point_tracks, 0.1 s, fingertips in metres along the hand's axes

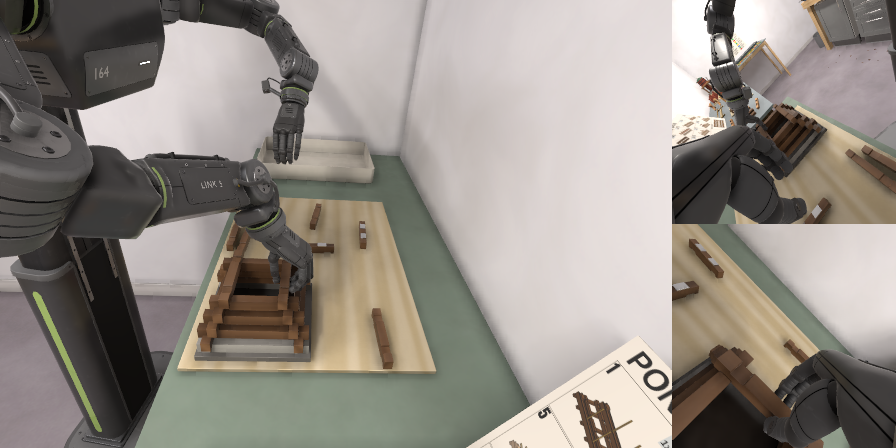R -90 99 661, -25 84 49, 96 15 22, 17, tips 13 23 105, 18 53 106, 3 53 105, -10 51 103, -23 49 92. L -123 -158 847, -8 85 53, 12 -51 85, 28, tips 13 -18 105, 18 -59 106, 4 -60 105, -10 -60 102, -23 -62 92. Base. Camera 556, 8 -85 -52
0: (298.6, 222.2, 0.602)
1: (275.2, 276.5, 0.657)
2: (295.6, 279.0, 0.665)
3 thumb: (0.013, 0.023, 0.105)
4 index: (0.018, 0.053, 0.106)
5 middle: (0.003, 0.053, 0.105)
6 ring: (-0.010, 0.051, 0.103)
7 little: (-0.023, 0.049, 0.092)
10: (282.1, 101.9, 0.784)
11: (284.4, 151.2, 0.868)
12: (279.2, 158.6, 0.827)
13 thumb: (0.013, -0.018, 0.105)
14 index: (0.018, -0.059, 0.106)
15 middle: (0.004, -0.060, 0.105)
16 ring: (-0.010, -0.060, 0.102)
17 little: (-0.023, -0.062, 0.092)
base: (0.000, 0.000, 0.000)

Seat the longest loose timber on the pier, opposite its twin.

0: (298.8, 217.8, 0.597)
1: (273.4, 272.6, 0.651)
2: (297.4, 275.6, 0.660)
3 thumb: (0.013, 0.020, 0.105)
4 index: (0.018, 0.058, 0.106)
5 middle: (0.003, 0.058, 0.105)
6 ring: (-0.010, 0.057, 0.103)
7 little: (-0.024, 0.056, 0.092)
10: (282.1, 101.9, 0.784)
11: (284.4, 151.2, 0.867)
12: (279.2, 158.5, 0.827)
15 middle: (0.004, -0.059, 0.106)
